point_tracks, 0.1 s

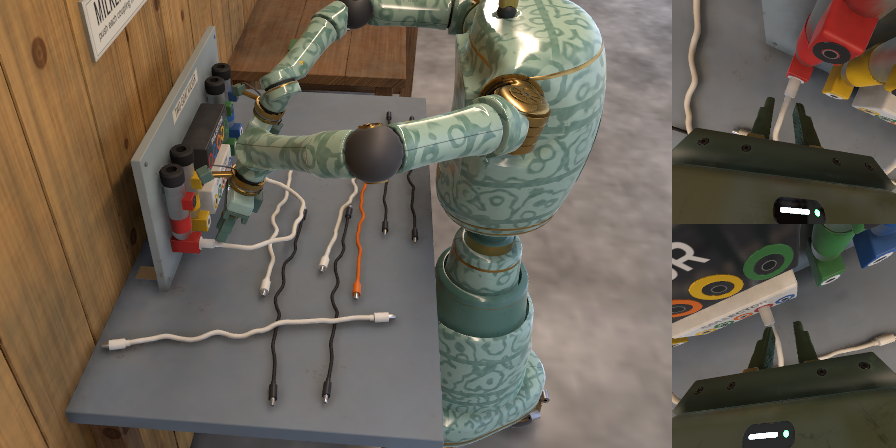R -210 -171 1561, -43 63 65, 23 -61 76, 27. L -233 12 1340, -43 71 55, -9 -64 76, 27. Base. Camera 983, 1 -77 -64
0: (264.9, 114.4, 1.484)
1: (243.5, 156.9, 1.543)
2: (250.1, 146.4, 1.579)
10: (242.4, 185.3, 1.274)
11: (222.0, 221.6, 1.358)
12: (221.1, 236.5, 1.322)
base: (0.000, 0.000, 0.000)

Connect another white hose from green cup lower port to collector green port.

0: (270.8, 110.2, 1.497)
1: (249.8, 149.4, 1.568)
2: (260.5, 140.2, 1.600)
10: (247.9, 184.0, 1.276)
11: (225.3, 224.6, 1.350)
12: (230.2, 238.9, 1.316)
